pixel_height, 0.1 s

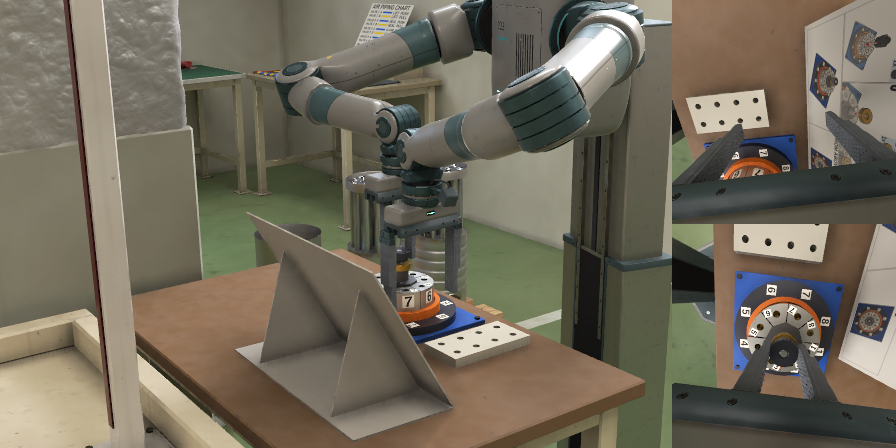R 108 585 1797, 0 100 0, -85 0 -52, 40. L 132 587 1575, -1 100 1, -82 0 -58, 128. Base. Camera 725, -1 28 96, 100 3 0

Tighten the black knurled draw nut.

R399253140500570500460 L420292138500500500500 B500500500
